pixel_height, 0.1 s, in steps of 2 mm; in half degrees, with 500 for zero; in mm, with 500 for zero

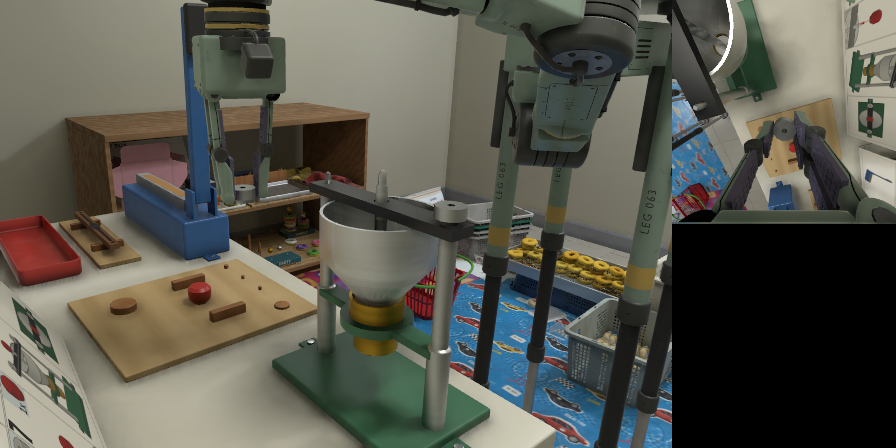R -98 143 571, 0 100 -1, -92 -1 -38, 25. Camera 1158, 0 31 95, 100 -1 0

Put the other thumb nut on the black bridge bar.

R265148525501482500487
